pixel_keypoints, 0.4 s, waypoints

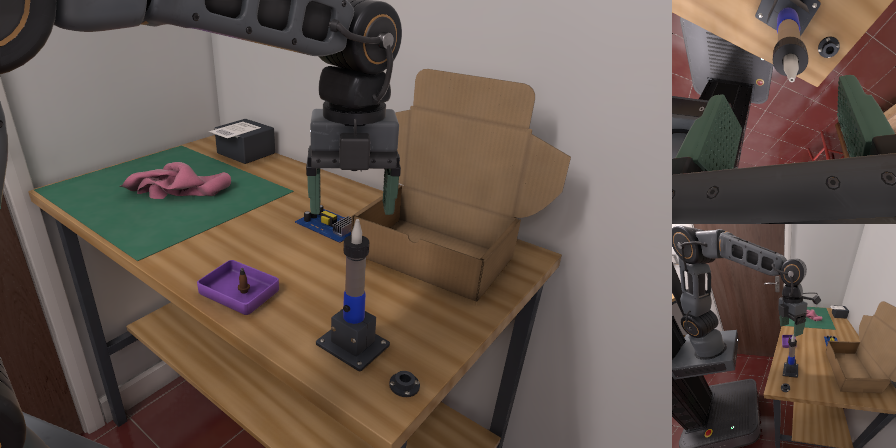R 20 -31 617, -1 87 49, 100 1 0, 77. Camera 510, 1 -88 -48

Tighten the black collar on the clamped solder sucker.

R485278422435439428536439430
